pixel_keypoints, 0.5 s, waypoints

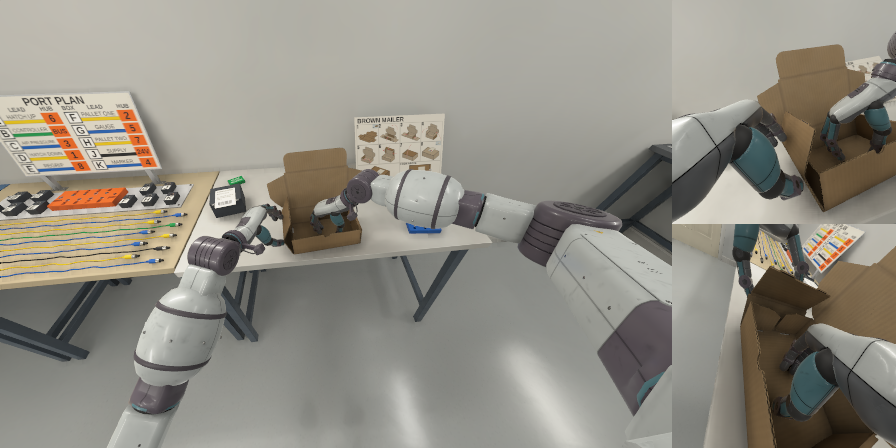R -31 27 836, 0 70 71, -92 -27 27, 49, tips 18 21 153, 29 89 154, 6 92 154. L -196 17 753, 37 26 89, 12 94 -32, 70, tips 28 -12 153, 29 -102 155, 6 -102 154. Base. Head -7 45. Camera 1482, 0 -71 -71

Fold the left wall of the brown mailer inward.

R490477508498516509483509505t503503501i500502500m500500500 L422484510443523504450490497t494499500i500500500m500500500 B500500500
